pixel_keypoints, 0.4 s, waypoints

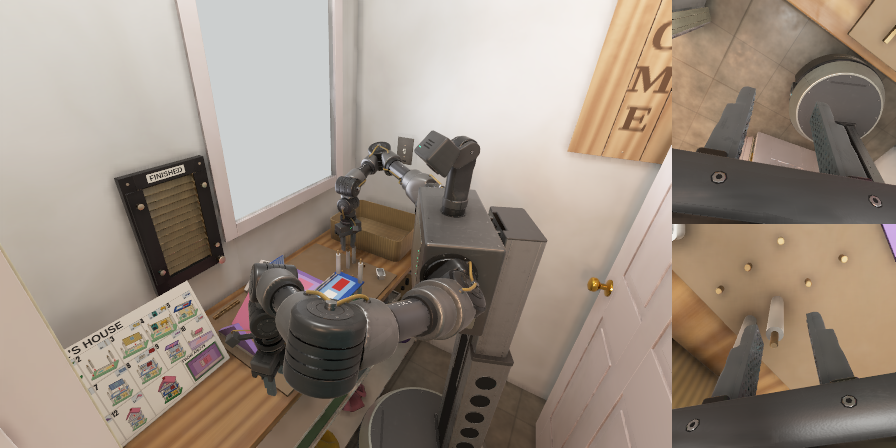R 54 100 1443, 1 88 48, -86 26 -45, 37. L -138 365 759, 1 87 48, 28 -47 84, 46. Base. Camera 924, -1 -88 -48

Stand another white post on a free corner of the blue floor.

R511493518516525518507531515 L435677500 B500500500
